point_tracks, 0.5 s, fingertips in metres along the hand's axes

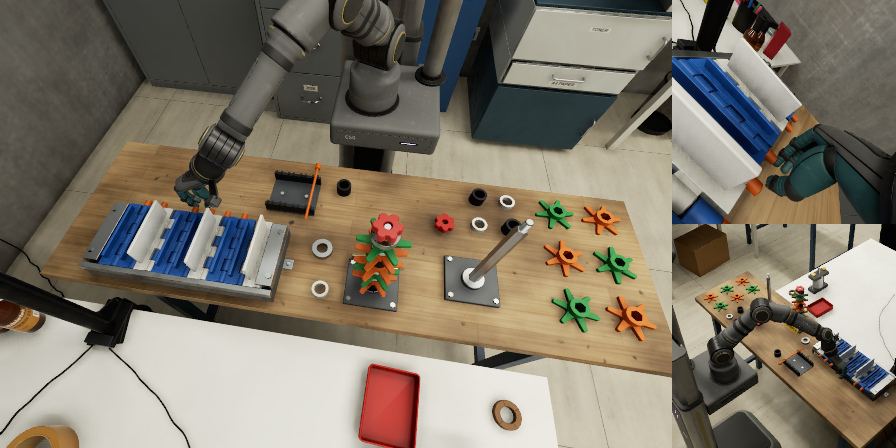R -306 -46 733, 0 50 87, -99 -14 8, 13, tips 13 26 104, 18 51 105, 3 52 105. Base. Camera 652, 0 -51 -86
0: (177.7, 168.4, 0.629)
1: (207.0, 203.5, 0.731)
2: (193.3, 201.6, 0.734)
3 thumb: (0.013, 0.026, 0.104)
4 index: (0.018, 0.051, 0.105)
5 middle: (0.003, 0.052, 0.105)
base: (0.000, 0.000, 0.000)

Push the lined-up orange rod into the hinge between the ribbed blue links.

0: (181.6, 153.7, 0.627)
1: (210.8, 191.4, 0.729)
2: (195.8, 189.5, 0.732)
3 thumb: (0.013, 0.026, 0.105)
4 index: (0.021, 0.056, 0.106)
5 middle: (0.003, 0.053, 0.105)
